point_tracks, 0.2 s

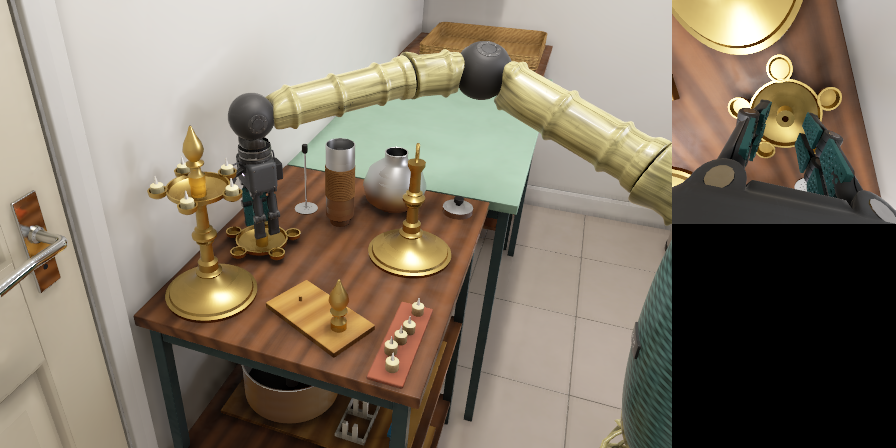R -153 -5 1259, 1 84 54, -46 -47 75, 44. Camera 727, 0 -85 -53
0: (255.6, 168.8, 1.195)
1: (266.5, 228.2, 1.235)
2: (254.8, 213.6, 1.283)

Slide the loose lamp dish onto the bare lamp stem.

0: (256.7, 169.8, 1.197)
1: (266.9, 229.3, 1.237)
2: (255.2, 214.7, 1.285)
